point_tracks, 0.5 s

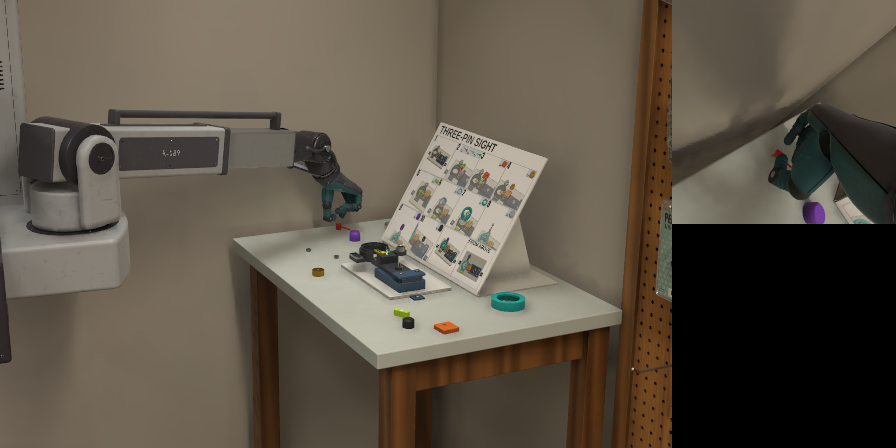R 6 -7 2606, -1 96 27, 65 -20 73, 3, tips 18 32 104, 18 64 105, 7 36 87, -9 31 78, -18 32 70. Base. Camera 733, 0 -96 -28
0: (337.8, 170.9, 2.573)
1: (334.4, 221.2, 2.598)
2: (340.7, 219.3, 2.615)
3: (0.018, 0.032, 0.104)
4: (0.018, 0.064, 0.105)
5: (0.007, 0.036, 0.087)
6: (-0.009, 0.031, 0.078)
7: (-0.018, 0.032, 0.070)
base: (0.000, 0.000, 0.000)

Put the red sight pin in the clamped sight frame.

0: (338.4, 176.8, 2.576)
1: (335.0, 226.9, 2.601)
2: (341.2, 224.9, 2.618)
5: (0.007, 0.036, 0.086)
7: (-0.018, 0.033, 0.071)
